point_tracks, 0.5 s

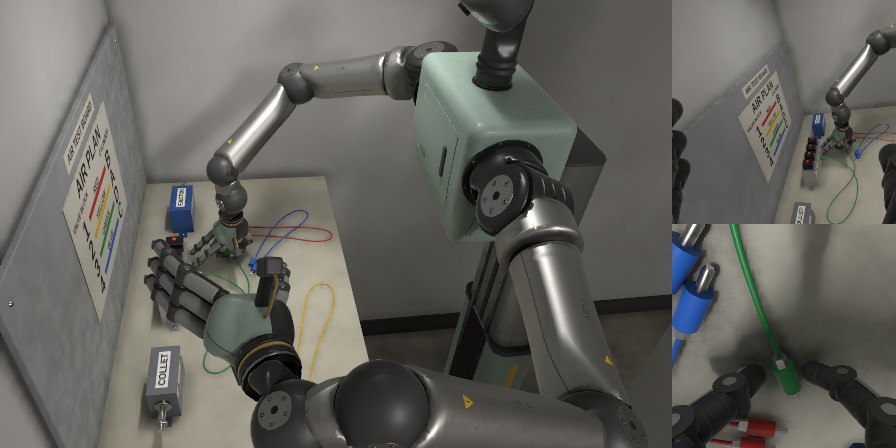R -291 77 1532, -16 60 78, -91 22 -35, 23, tips 0 -21 145, 23 102 129, 0 19 146, -23 99 132. L -132 53 647, -42 -51 75, 85 7 53, 126, tips 0 76 145, 23 -74 147, 0 -74 147, -23 -74 147. Base. Camera 1939, 5 -78 -63
0: (230.1, 224.7, 1.438)
1: (237.2, 249.0, 1.539)
2: (222.0, 252.7, 1.524)
3: (0.000, -0.021, 0.145)
4: (0.023, 0.102, 0.129)
5: (0.000, 0.019, 0.146)
6: (-0.023, 0.099, 0.132)
10: (253.5, 336.9, 0.557)
11: (277.9, 270.2, 0.685)
12: (157.6, 267.0, 0.609)
13: (0.000, 0.076, 0.145)
14: (0.023, -0.074, 0.147)
15: (0.000, -0.074, 0.147)
16: (-0.023, -0.074, 0.147)
base: (0.000, 0.000, 0.000)

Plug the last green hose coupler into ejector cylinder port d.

0: (229.7, 225.4, 1.439)
1: (237.0, 249.6, 1.540)
2: (221.5, 253.4, 1.525)
3: (0.000, -0.022, 0.145)
4: (0.023, 0.103, 0.129)
5: (0.000, 0.020, 0.146)
6: (-0.023, 0.104, 0.129)
10: (253.8, 337.2, 0.557)
11: (278.0, 270.4, 0.685)
12: (157.7, 267.1, 0.608)
